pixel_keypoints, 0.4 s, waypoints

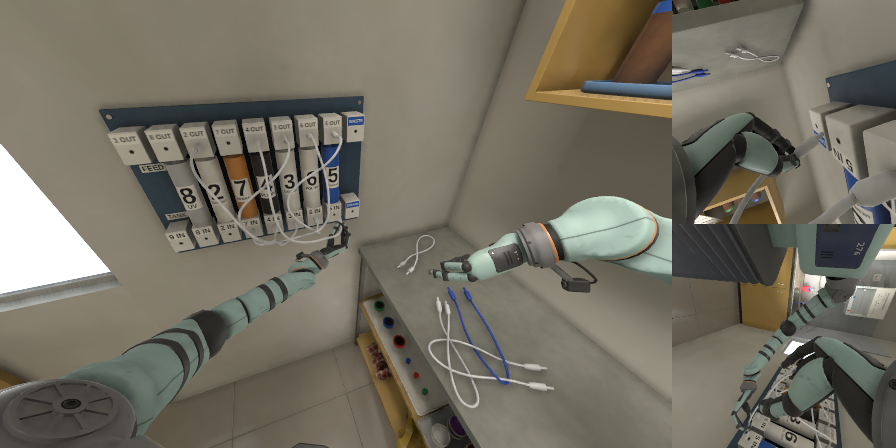R 204 77 410, -33 17 93, -89 28 -37, 34, tips 13 7 105, 13 71 106, 6 36 62. L 17 6 729, 20 -98 7, -91 -21 -36, 0, tips 14 -32 105, 18 -46 106, 4 -40 104. Base. Head 20 34. Camera 1513, -1 -81 -58

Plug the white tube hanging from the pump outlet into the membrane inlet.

R680562499621553501598570496t500500500i500500500m500500500 L497555500501500500507502500t499489497i499509497m500501500
